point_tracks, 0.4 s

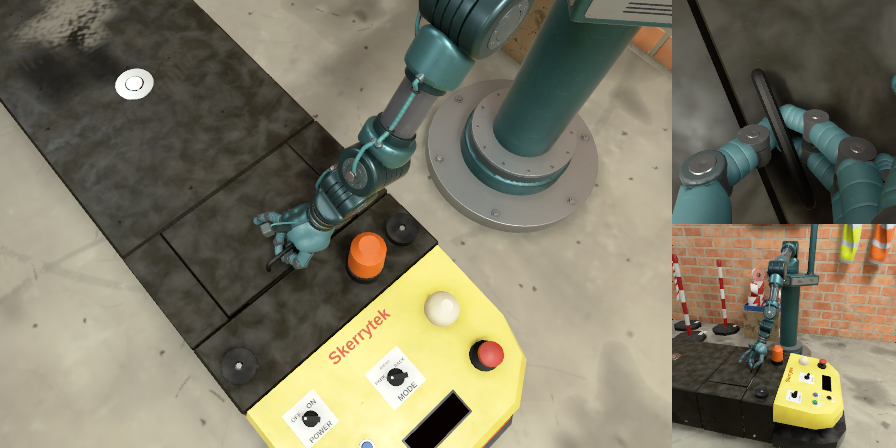R -101 55 1086, -49 46 74, -35 -88 31, 0, tips 0 -9 144, 35 78 145, 12 3 145, -12 1 143, -35 81 143. Camera 1350, 3 -39 -92
0: (312.4, 223.3, 0.997)
1: (286.2, 255.0, 1.083)
2: (283.0, 246.0, 1.089)
3: (0.000, -0.009, 0.144)
4: (0.035, 0.078, 0.145)
5: (0.012, 0.003, 0.145)
6: (-0.012, 0.001, 0.143)
7: (-0.035, 0.081, 0.143)

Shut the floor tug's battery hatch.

0: (313.0, 225.7, 1.012)
1: (287.0, 257.9, 1.096)
2: (284.0, 249.1, 1.103)
3: (0.000, 0.010, 0.133)
5: (0.012, -0.007, 0.140)
6: (-0.012, -0.005, 0.141)
7: (-0.035, 0.078, 0.145)
